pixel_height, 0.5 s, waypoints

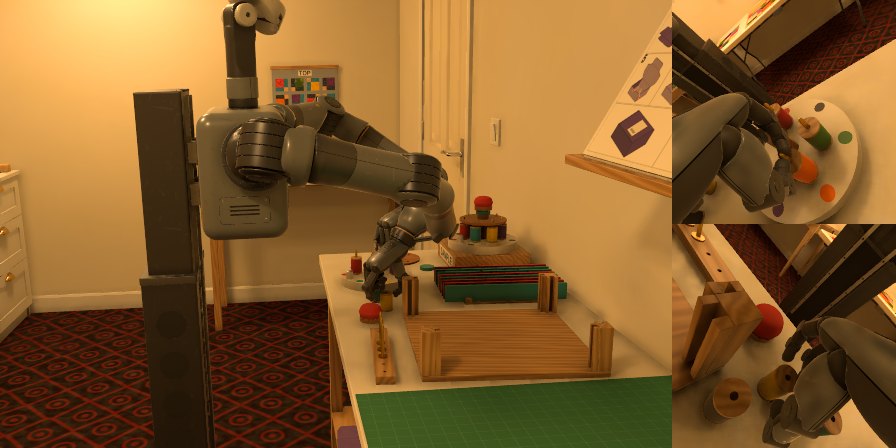R 102 533 1566, 0 100 0, -90 0 -44, 29, tips 17 15 108, 27 77 109, 6 44 74, -13 40 66. L 136 484 1810, -5 100 -1, 96 5 28, 0, tips 17 -35 107, 24 -51 109, 6 -45 63, -14 -43 56. Base. Camera 560, 0 22 98, 100 2 0

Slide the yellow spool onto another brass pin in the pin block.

R384298026500501500493t500505500i500495500m500500500r500500500 L390251072499500501501t502493497i499506497m500500500r500501501 B500500500
